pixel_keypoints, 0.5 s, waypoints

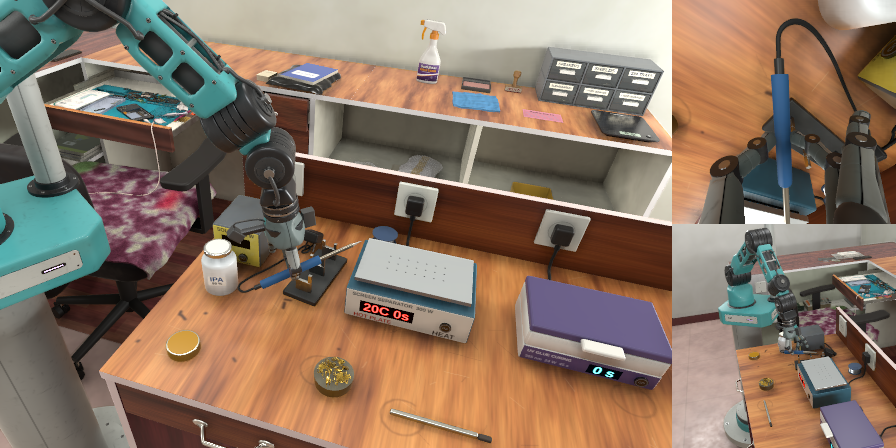R -79 79 820, 8 79 61, -35 -55 76, 11, tips 0 -14 121, 19 70 120, 0 11 122, -19 66 121. Camera 611, 6 -82 -57

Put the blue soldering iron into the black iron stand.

R464474511468561511462552498t500509497i500504497m500486494r500500500
